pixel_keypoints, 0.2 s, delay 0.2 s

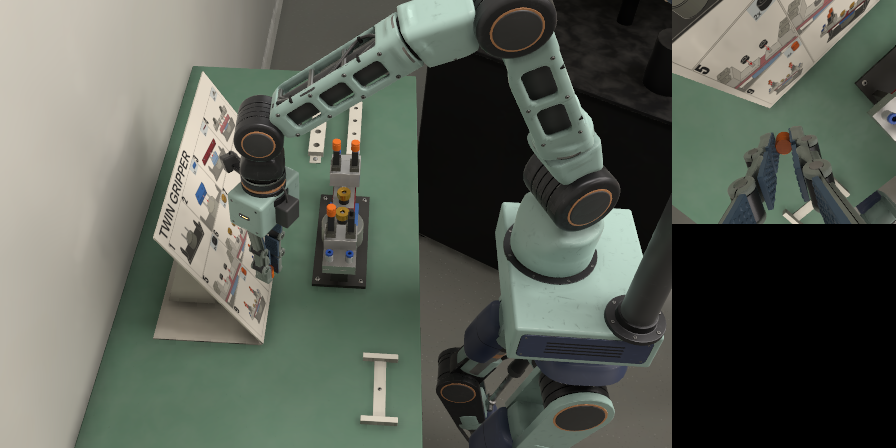R -106 66 1250, -2 69 73, 54 -60 58, 14. Base. Camera 1144, 1 -69 -73

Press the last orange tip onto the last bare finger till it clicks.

R473415521469504522479488519
